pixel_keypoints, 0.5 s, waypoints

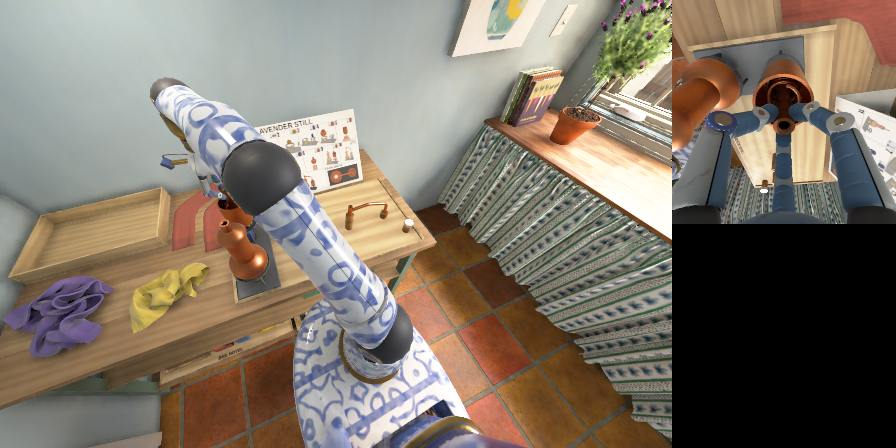R -315 -92 639, 0 60 80, 28 -77 57, 15, tips 0 -15 146, 13 7 146, -15 8 146. Base. Camera 714, 0 -60 -80

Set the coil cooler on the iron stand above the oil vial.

R372407522390461527394453513t500517491i477486485m525489485 B500500500
